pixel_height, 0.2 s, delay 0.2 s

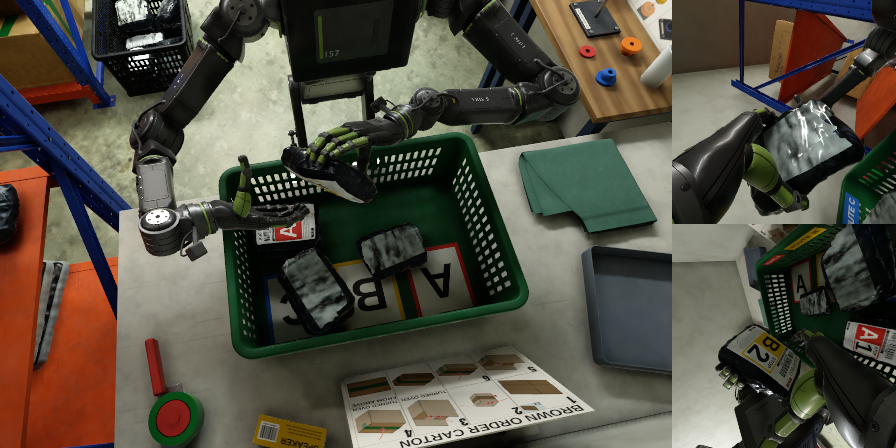R -106 698 397, 64 -29 71, 58 79 -20, 96, tips 16 -37 106, 21 130 107, 4 131 108, -13 131 104, -31 124 85. L -4 701 414, -50 45 -74, 64 77 4, 96, tips 16 15 120, 21 -120 114, 5 -118 117, -12 -116 115, -29 -114 94. Base. Camera 1087, -1 91 41, 100 1 0

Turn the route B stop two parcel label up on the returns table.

R290202340523491493500i500500500m500500500r500499500l500501499 L335173386500500500500t500476505i499511504m500506502r500506502l500500500 B500500500
